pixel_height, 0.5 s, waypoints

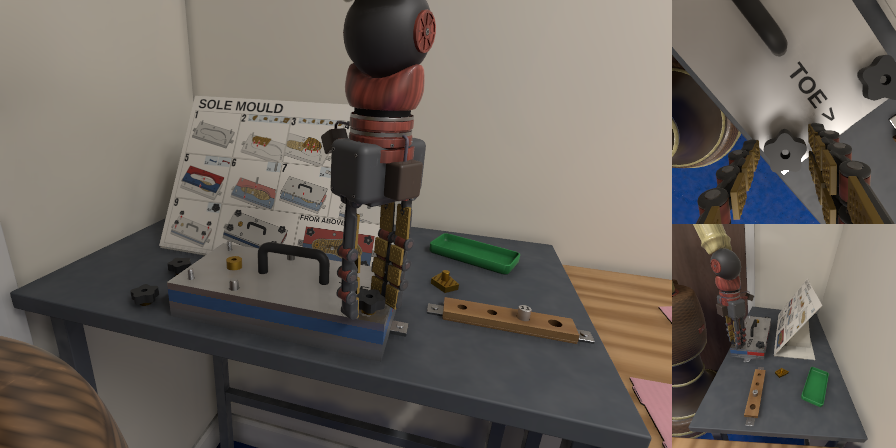R 47 242 421, 0 100 1, 79 -1 61, 44. Camera 320, 1 35 94, 100 -3 0

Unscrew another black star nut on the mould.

R368292078499605500479
